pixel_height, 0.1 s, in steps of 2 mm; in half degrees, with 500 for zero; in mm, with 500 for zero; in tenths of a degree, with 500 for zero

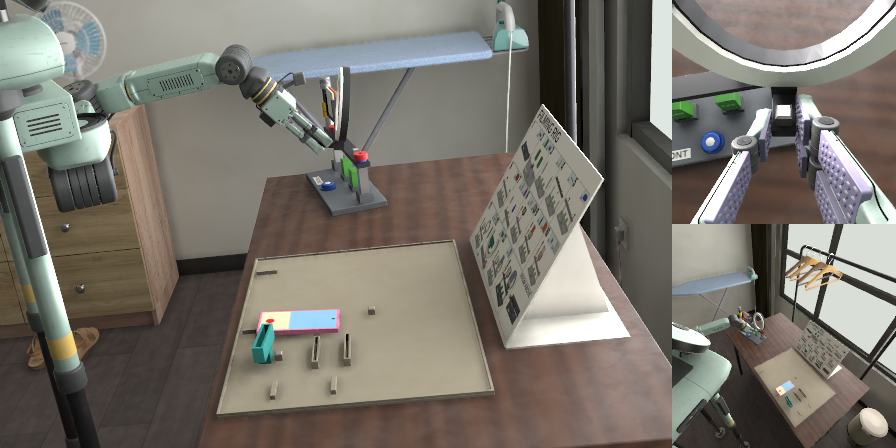R -98 548 1840, 64 77 3, 4 0 -100, 19. Base. Camera 1497, -4 38 93, 99 11 0

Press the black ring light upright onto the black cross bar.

R321137474501487487490 B500500500
